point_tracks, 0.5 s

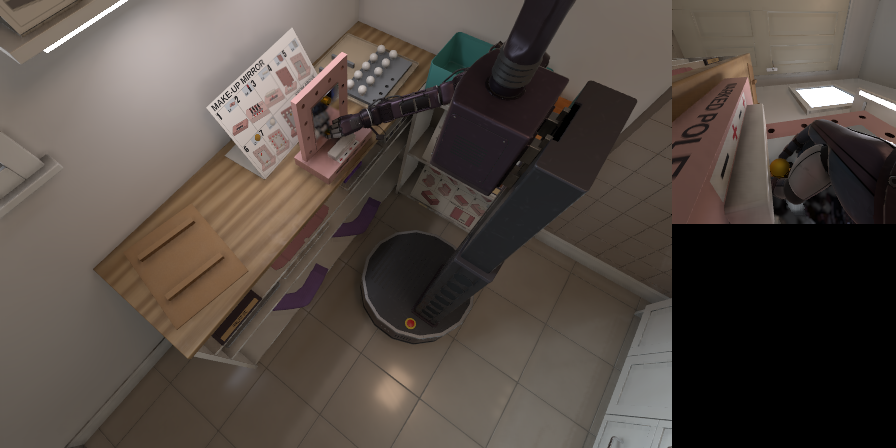R -17 -307 1193, -77 10 63, -54 42 -73, 14, tips 14 21 104, 13 57 105, 6 37 56, -8 34 51, -18 34 45. Base. Camera 1817, -4 -43 -90
0: (358.4, 124.6, 1.118)
1: (332.8, 133.2, 1.205)
2: (327.5, 135.4, 1.181)
3: (0.014, 0.021, 0.104)
4: (0.013, 0.057, 0.105)
5: (0.006, 0.037, 0.056)
6: (-0.008, 0.034, 0.051)
7: (-0.018, 0.034, 0.045)
base: (0.000, 0.000, 0.000)

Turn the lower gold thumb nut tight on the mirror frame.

0: (356.4, 125.8, 1.110)
1: (332.9, 132.6, 1.204)
2: (326.8, 136.4, 1.181)
3: (0.014, 0.018, 0.104)
4: (0.013, 0.059, 0.104)
7: (-0.018, 0.034, 0.046)
